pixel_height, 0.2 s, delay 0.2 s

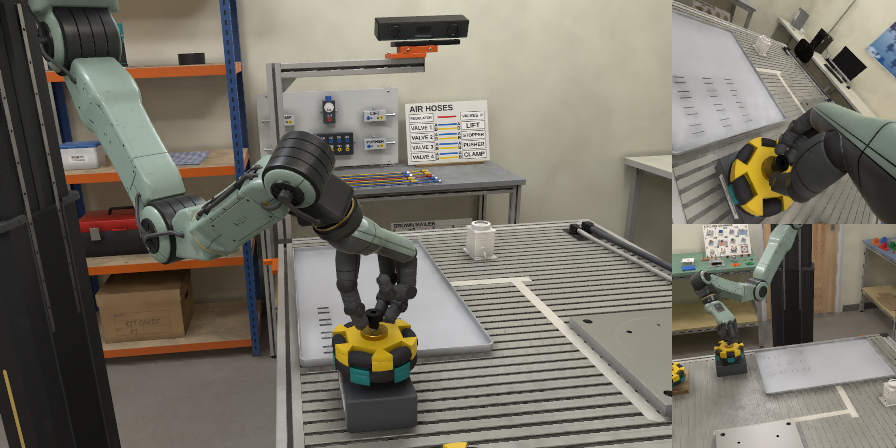R 40 361 717, 1 100 -1, 79 0 61, 26, tips 19 33 148, 31 79 150, 8 79 149, -13 48 79. Base. Camera 517, -1 30 95, 100 4 0

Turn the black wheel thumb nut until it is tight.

R372311156501499501499t499500500i500500500m500500500r500500500 B500500500
